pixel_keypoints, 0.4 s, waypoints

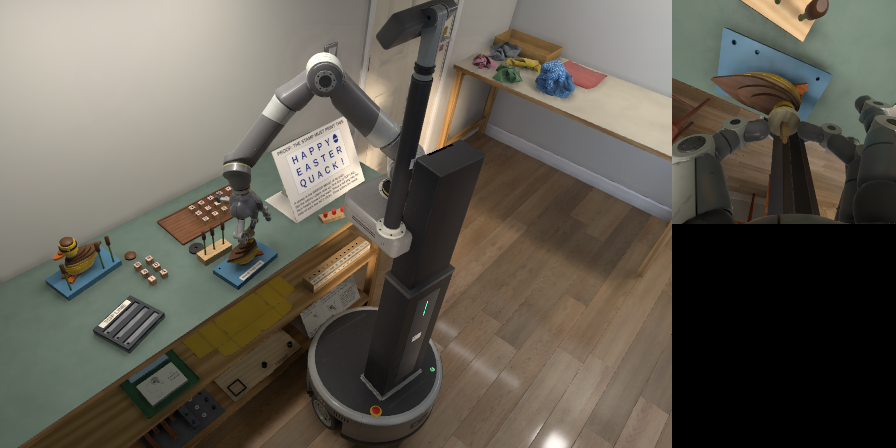R -299 31 1781, 2 75 67, 28 -64 71, 31, tips 0 -28 158, 30 95 176, 0 26 160, -30 96 176. Base. Camera 2202, 8 -74 -67

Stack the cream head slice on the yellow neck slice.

R408477506411521508415511502t500507497i500501500m500489496r500500500 B501500500
